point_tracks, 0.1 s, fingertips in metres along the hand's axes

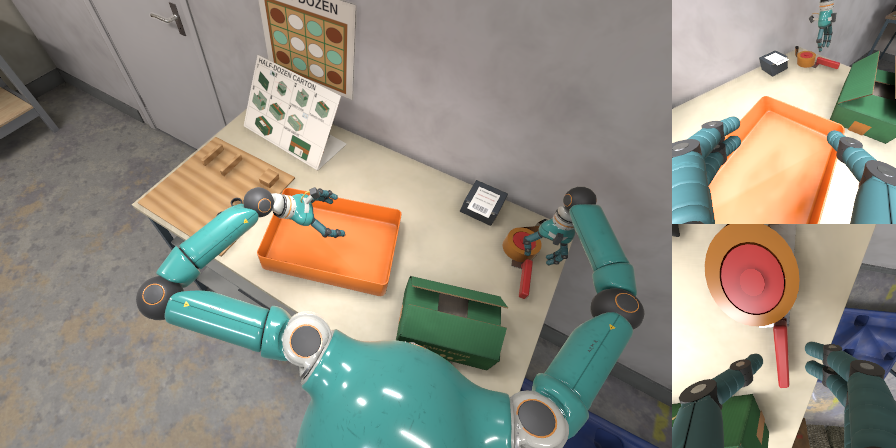R 624 95 1155, -5 67 74, 93 30 -21, 46, tips 0 -32 145, 12 31 147, -12 31 147. L -2 -24 1047, 78 12 61, 23 85 -47, 95, tips 0 57 145, 12 -56 146, -12 -56 146. Base. Camera 1117, -1 -56 -83
0: (557.4, 228.3, 1.066)
1: (527.3, 250.7, 1.162)
2: (549.6, 257.6, 1.148)
3 thumb: (0.000, -0.032, 0.145)
4 index: (0.012, 0.031, 0.147)
5 middle: (-0.012, 0.031, 0.147)
10: (297.9, 208.3, 0.973)
11: (339.3, 232.4, 1.020)
12: (329.6, 197.4, 1.074)
13 thumb: (0.000, 0.057, 0.145)
14 index: (0.012, -0.056, 0.146)
15 middle: (-0.012, -0.056, 0.146)
base: (0.000, 0.000, 0.000)

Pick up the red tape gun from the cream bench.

0: (549.9, 234.8, 1.097)
1: (522.6, 256.6, 1.192)
2: (541.2, 262.4, 1.180)
3 thumb: (0.000, -0.026, 0.144)
4 index: (0.012, 0.026, 0.146)
5 middle: (-0.012, 0.026, 0.146)
10: (298.1, 208.2, 0.974)
11: (339.5, 232.4, 1.020)
12: (329.8, 197.4, 1.074)
13 thumb: (0.000, 0.056, 0.145)
